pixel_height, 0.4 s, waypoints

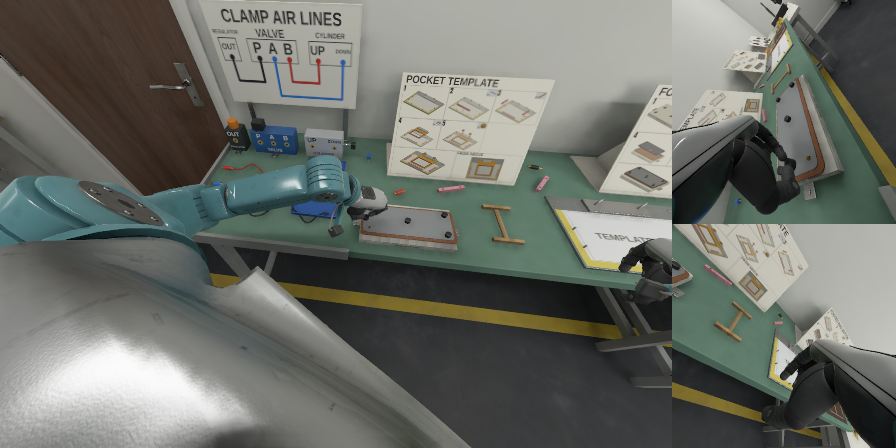R 521 382 151, 23 97 -2, 47 -9 88, 29, tips 15 16 125, 16 77 126, 6 44 74. L 80 472 369, -2 97 26, -96 5 -26, 4, tips 18 -33 107, 18 -58 109, 6 -45 62. Base. Head 38 54. Camera 535, 0 81 59, 100 0 0

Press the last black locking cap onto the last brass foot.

R628280154500500500501t500500500i500500500m500500500 L369219053500508499498t500495497i501507496m500500500 B500500500 E500500
